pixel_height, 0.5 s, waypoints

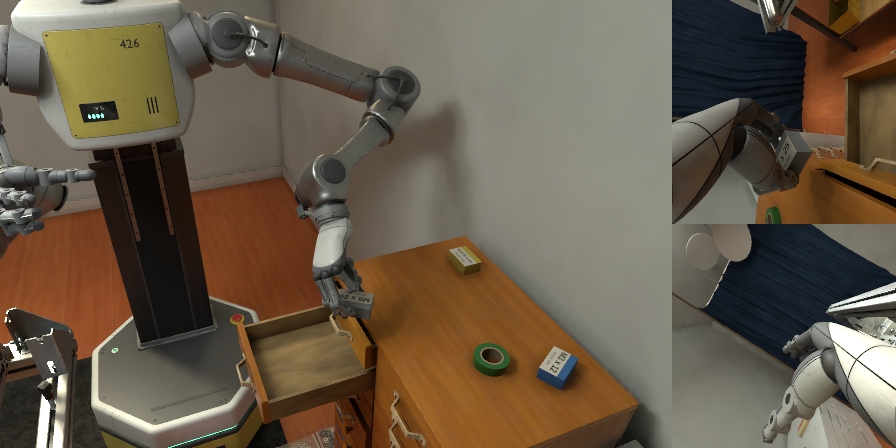R -385 351 630, 97 -16 -16, -17 -9 -98, 104, tips 9 -10 133, 25 112 135, 7 113 135, -11 113 131. L 30 639 721, 50 84 -20, 37 0 93, 40, tips 14 -22 134, 26 -79 136, 7 -77 135, -11 -47 60. Camera 862, 0 55 84, 100 0 0

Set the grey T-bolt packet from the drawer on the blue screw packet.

R058186511500500500500 L421313224499467499485t501485497i499507499m500507498r500501500
